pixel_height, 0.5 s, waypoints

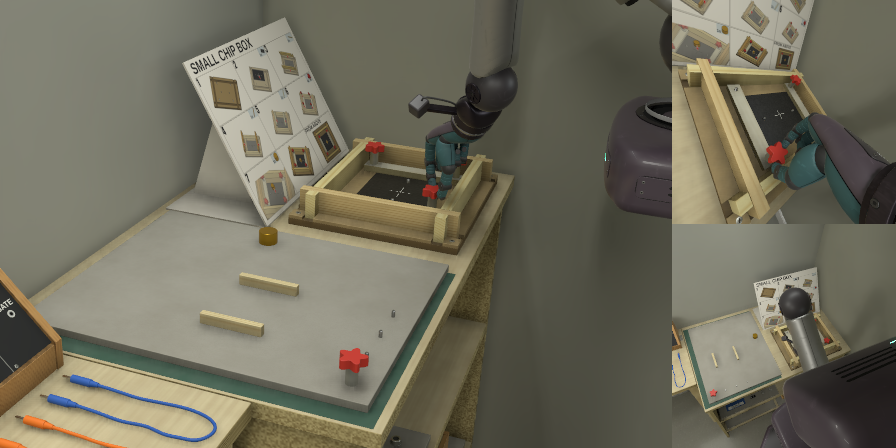R 194 553 1400, -3 100 0, -27 -1 96, 14, tips 15 27 124, 15 69 125, 7 45 63, -10 43 56, -22 42 51. Base. Camera 630, 2 41 91, 100 -4 0

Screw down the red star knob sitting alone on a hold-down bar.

R439188079495500496514t500490500i500507500m500499509r500497507l500498506 B500500500
